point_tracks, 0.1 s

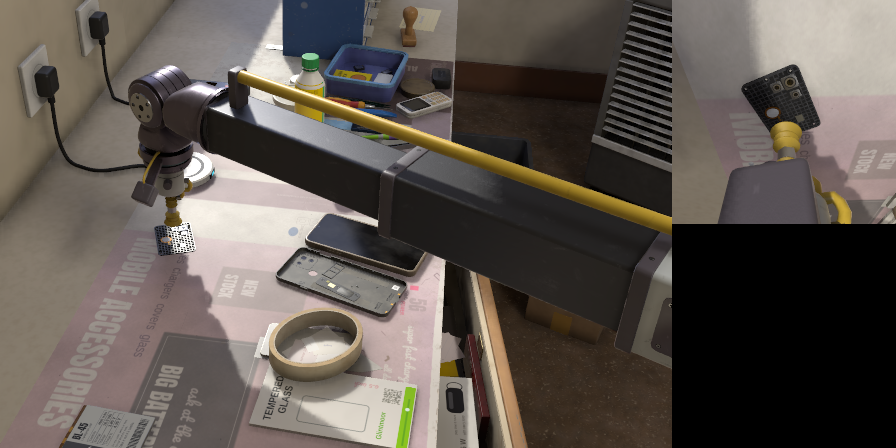R -227 -3 1196, -4 81 58, 100 -2 9, 40. Camera 733, 3 -81 -58
0: (165.6, 146.5, 1.126)
1: (150.4, 221.1, 1.194)
2: (194.0, 220.3, 1.199)

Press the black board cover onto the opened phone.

0: (165.9, 149.4, 1.130)
1: (150.6, 223.6, 1.197)
2: (194.1, 222.8, 1.203)
